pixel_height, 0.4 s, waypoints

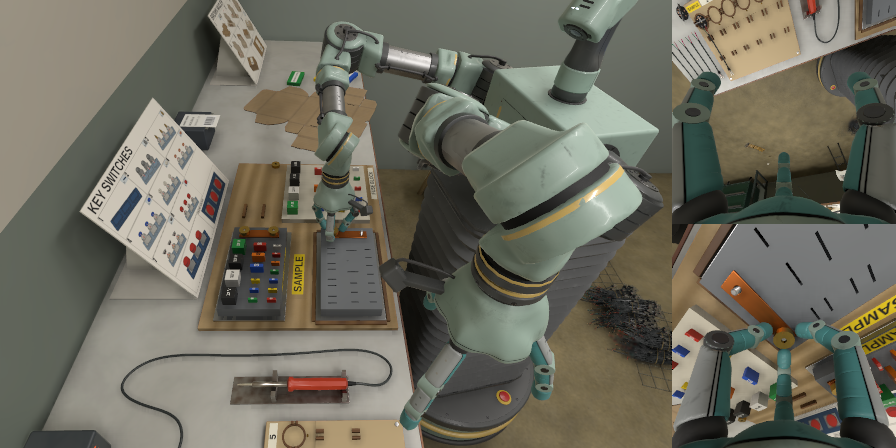R 18 690 689, 0 100 0, -94 0 -35, 32, tips 0 -24 146, 21 12 147, -21 12 146. L 148 401 202, 0 100 0, -21 0 98, 142, tips 0 82 147, 71 -41 147, -71 -41 147. Base. Camera 754, 3 70 72, 100 -4 0

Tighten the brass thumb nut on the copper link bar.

R332228064500506500495t500504500i496498500m503498500 L459363353 B500500500
